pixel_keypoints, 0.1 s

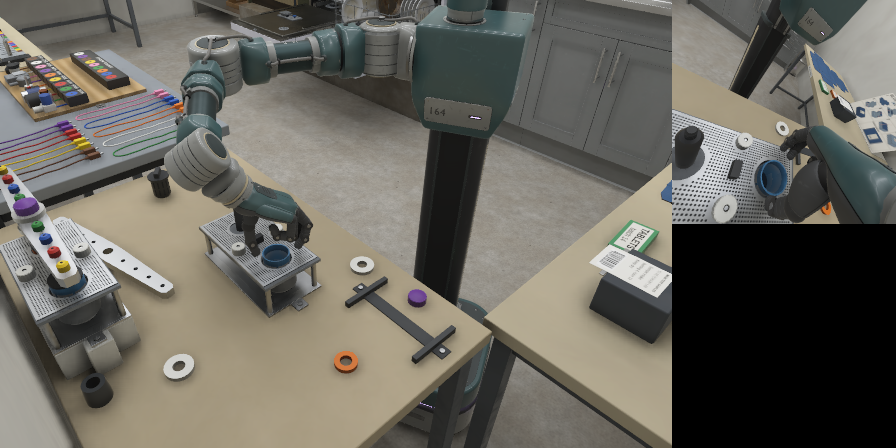R -105 35 871, 2 82 57, 93 -23 30, 62, tips 15 10 124, 24 90 126, 6 84 125, -10 39 65, -21 38 58. Base. Camera 1458, -1 -80 -60

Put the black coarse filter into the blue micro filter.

R429417483414512491458503478t500500500i500495500m500500500r500500501l500501501 B500500500
